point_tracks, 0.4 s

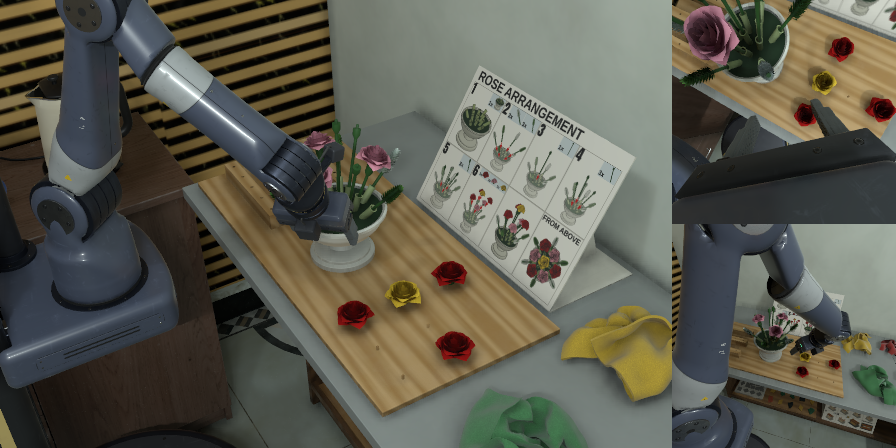R -14 16 1395, 22 40 89, 95 12 -29, 76. Base. Camera 1841, -6 -81 -58
0: (308.0, 201.2, 1.289)
1: (299.0, 229.2, 1.409)
2: (354.8, 236.5, 1.381)
base: (0.000, 0.000, 0.000)

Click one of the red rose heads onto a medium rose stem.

0: (337.2, 242.1, 1.329)
1: (320.6, 273.4, 1.442)
2: (376.7, 278.7, 1.421)
